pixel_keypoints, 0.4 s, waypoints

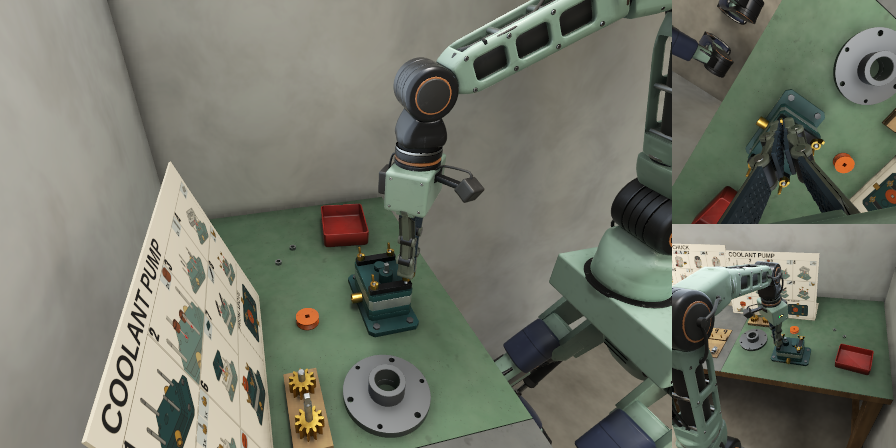R 117 67 647, 2 84 54, -45 49 -74, 2. Base. Camera 522, -2 -84 -54

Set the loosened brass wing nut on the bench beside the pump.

R582421457577521458573528464 B500500500
